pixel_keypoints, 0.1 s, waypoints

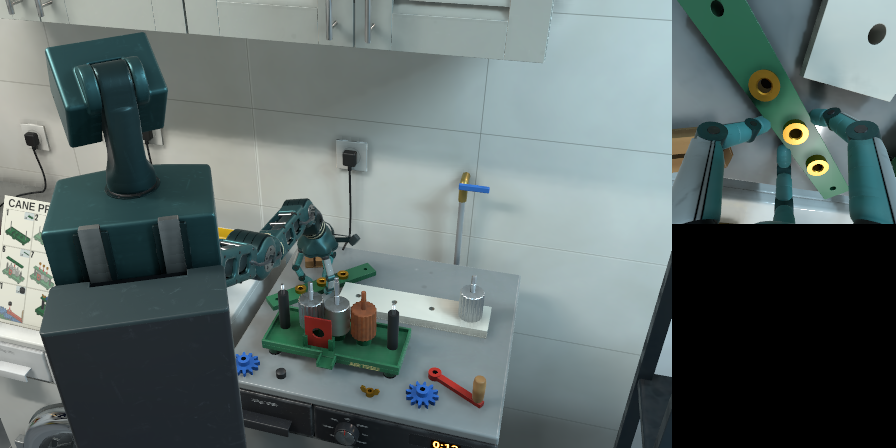R -41 142 1757, 3 86 51, -53 45 -72, 46, tips 0 -26 150, 36 21 153, -22 13 149. Base. Camera 1929, -2 -84 -54

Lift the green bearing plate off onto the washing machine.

R481522500488575496478590502t500507497i476486491m510494496 B500500500
